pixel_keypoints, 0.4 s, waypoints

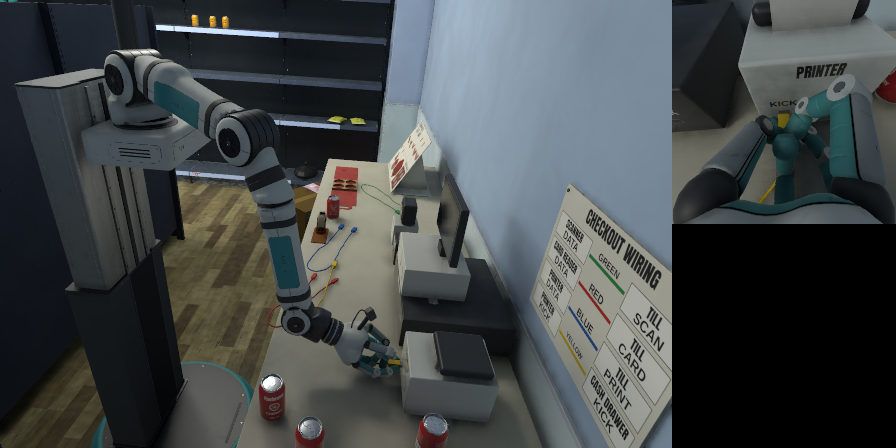R 137 322 952, 88 46 10, -45 89 -10, 22, tips 0 19 117, 19 -10 106, 8 11 147, 15 -19 85, -13 -3 147. Base. Camera 760, 5 -88 -46

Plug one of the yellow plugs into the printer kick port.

R515671498563695496558711498t500503495i500500499m490487491r498502508l516504491 B500500500
